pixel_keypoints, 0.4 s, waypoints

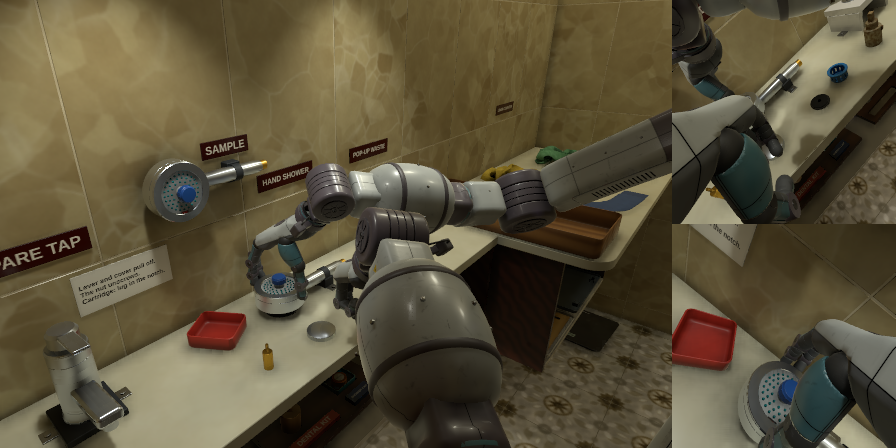R -122 127 946, -1 92 40, -85 -22 48, 99, tips 21 -2 153, 34 116 155, 9 117 154. L 44 183 800, 2 92 38, 48 33 -82, 16, tips 24 -33 134, 25 -84 135, 9 -55 93. Camera 1348, -2 -92 -39

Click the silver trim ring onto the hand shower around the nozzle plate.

R438508499462595503423575496t503551496i498477501m500476498 L521561502527658499516641504i500500500m500500500
